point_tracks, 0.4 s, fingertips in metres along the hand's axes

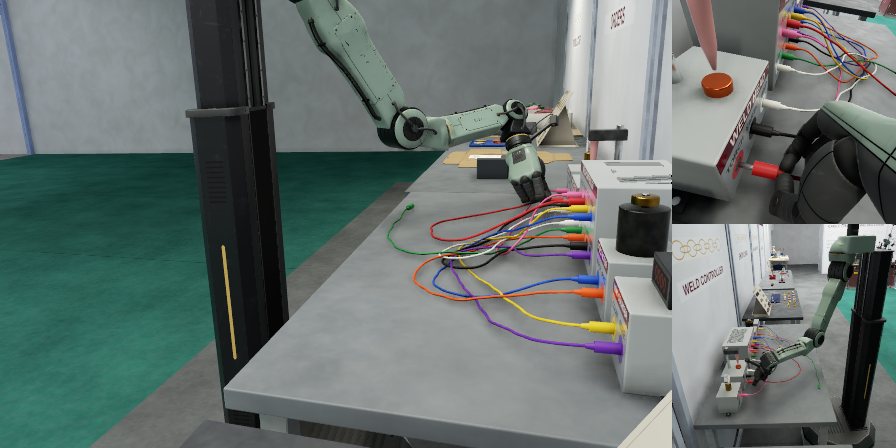R 539 -50 1407, 48 86 15, -44 39 -81, 0, tips 22 45 129, 25 66 131, 8 54 76, -14 51 68. Base. Camera 364, -5 -97 -25
0: (526.8, 161.7, 1.388)
1: (547.2, 201.9, 1.415)
2: (546.3, 204.7, 1.399)
3 thumb: (0.022, 0.045, 0.129)
4 index: (0.025, 0.066, 0.131)
5 middle: (0.008, 0.054, 0.076)
6 ring: (-0.014, 0.051, 0.068)
base: (0.000, 0.000, 0.000)

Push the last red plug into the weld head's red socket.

0: (529.4, 161.4, 1.386)
1: (549.9, 201.6, 1.413)
2: (549.0, 204.4, 1.396)
3 thumb: (0.023, 0.053, 0.126)
4 index: (0.026, 0.059, 0.128)
5 middle: (0.008, 0.053, 0.076)
